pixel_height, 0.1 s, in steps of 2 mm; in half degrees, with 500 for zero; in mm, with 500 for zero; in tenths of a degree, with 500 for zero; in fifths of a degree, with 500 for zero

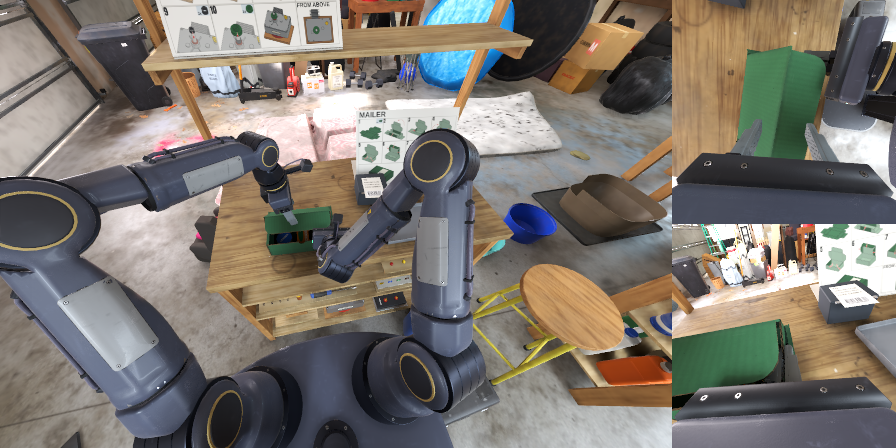R -20 574 455, -9 41 91, 100 7 7, 2. L -130 490 434, 15 98 13, 23 9 -97, 62. Base. Head -12 52. Camera 1561, 0 79 62, 100 0 0

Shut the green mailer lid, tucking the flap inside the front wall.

R329222494501500500498 L297210532491511498500 B500500500
